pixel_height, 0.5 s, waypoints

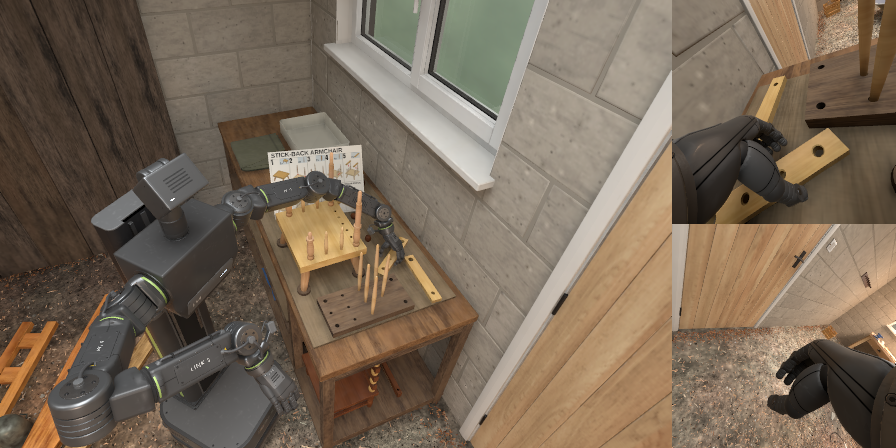R -103 941 417, 0 100 0, 80 0 -60, 22, tips 12 22 105, 18 56 105, 3 57 105, -11 57 102, -23 59 92. L 234 1196 1090, -19 98 -11, -85 -10 51, 56, tips 12 -5 105, 17 -73 105, 3 -74 105, -10 -74 102, -23 -75 92. Base. Camera 1243, 1 68 73, 100 -2 0

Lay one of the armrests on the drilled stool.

R284396302500500500499t500500500i500500500m500500500r500500500l500500500 L387261029500500500500r500501500l500500500 B500500500
